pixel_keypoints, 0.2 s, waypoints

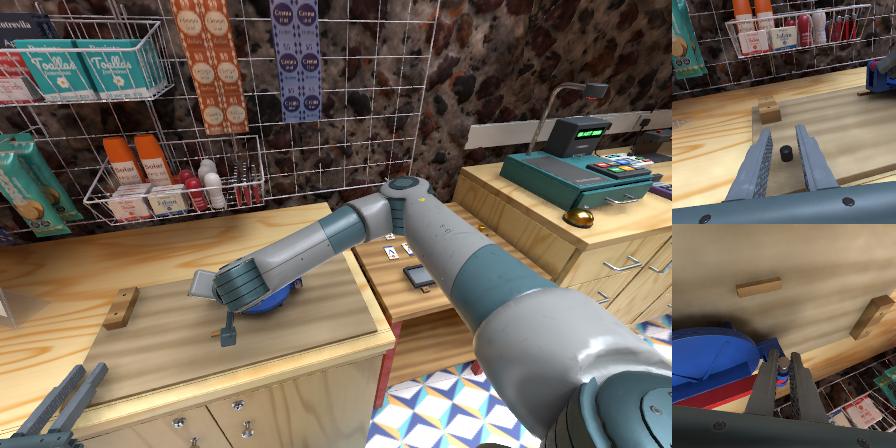R -287 165 640, -53 26 81, -84 -29 -45, 15. L -485 291 525, -10 -45 89, 99 -6 8, 31. Base. Camera 584, 0 -82 -57

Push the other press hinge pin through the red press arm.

R389597497384602493375600503 L206831523270724518246727519 B500500500
